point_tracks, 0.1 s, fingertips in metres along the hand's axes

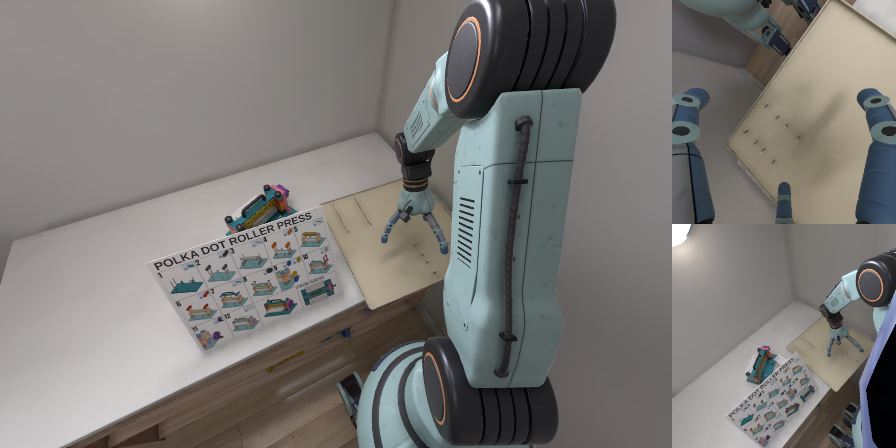R 227 32 721, 19 84 52, -47 -38 79, 142, tips 0 -92 141, 79 46 141, -79 46 141. Base. Head -26 54. Camera 732, 0 -58 -81
0: (415.1, 196.3, 0.659)
1: (439.6, 248.0, 0.656)
2: (397.2, 223.5, 0.785)
3 thumb: (0.000, -0.092, 0.141)
4 index: (0.079, 0.046, 0.141)
5 middle: (-0.079, 0.046, 0.141)
base: (0.000, 0.000, 0.000)
head: (-0.452, 0.948)

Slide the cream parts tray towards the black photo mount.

0: (436.0, 209.2, 0.646)
1: (460.9, 262.7, 0.638)
2: (416.0, 235.4, 0.772)
